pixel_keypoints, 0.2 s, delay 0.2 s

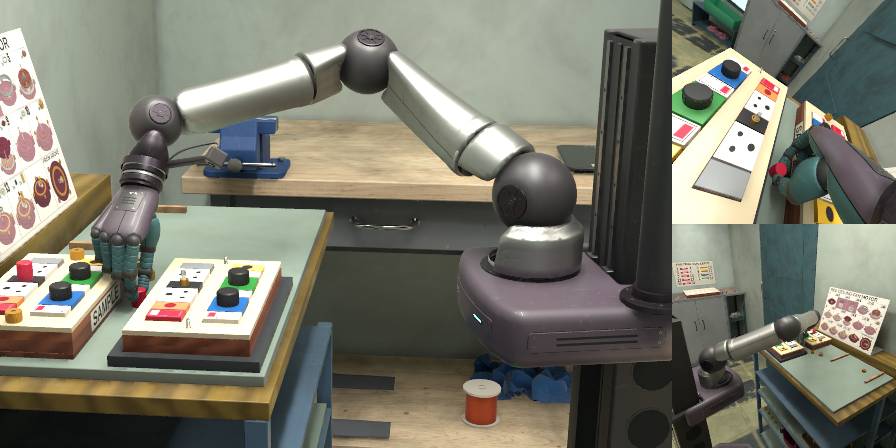R -270 87 1460, 0 96 29, -26 28 -92, 5, tips 15 34 124, 15 63 125, 7 44 71, -9 40 63, -21 39 57. Base. Camera 547, 0 -96 -29

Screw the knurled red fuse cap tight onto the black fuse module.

R298445495307569493300576496t502513496i502487496m500500496r500500496l501501497 B500500500
